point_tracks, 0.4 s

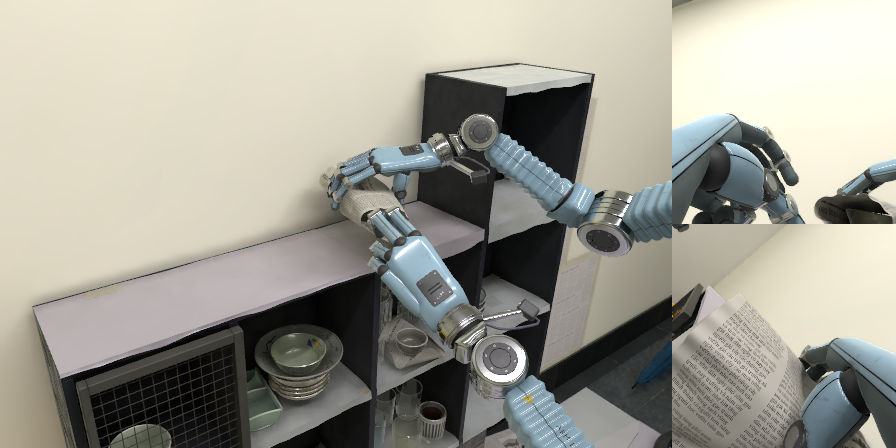R 58 -34 1071, -31 80 51, -93 -15 -33, 103, tips 16 28 127, 25 152 128, 6 143 128, -11 154 123, -28 146 106. L 91 31 863, -19 -5 98, 56 82 15, 37, tips 16 -63 127, 25 -117 128, 6 -116 127, -9 -63 72, -20 -61 62. Camera 1091, 1 -92 -40
0: (387.8, 150.0, 1.010)
1: (394.4, 210.0, 1.091)
2: (335.1, 199.8, 1.050)
3: (0.016, 0.028, 0.127)
4: (0.025, 0.152, 0.128)
5: (0.006, 0.143, 0.128)
6: (-0.011, 0.154, 0.123)
7: (-0.028, 0.146, 0.106)
10: (421.3, 251.3, 0.745)
11: (404.7, 258.5, 0.867)
12: (384.4, 228.1, 0.859)
13: (0.016, -0.063, 0.127)
14: (0.025, -0.117, 0.128)
15: (0.006, -0.116, 0.127)
16: (-0.009, -0.063, 0.072)
17: (-0.020, -0.061, 0.062)

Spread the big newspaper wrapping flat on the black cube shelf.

0: (387.9, 149.8, 1.009)
1: (391.0, 209.2, 1.088)
2: (338.8, 200.2, 1.052)
3: (0.016, 0.034, 0.128)
4: (0.024, 0.148, 0.129)
5: (0.006, 0.137, 0.128)
7: (-0.027, 0.144, 0.107)
10: (388.4, 291.7, 0.816)
11: (412.8, 255.5, 0.919)
12: (378.1, 249.9, 0.927)
13: (0.016, -0.061, 0.127)
14: (0.025, -0.117, 0.127)
15: (0.006, -0.117, 0.127)
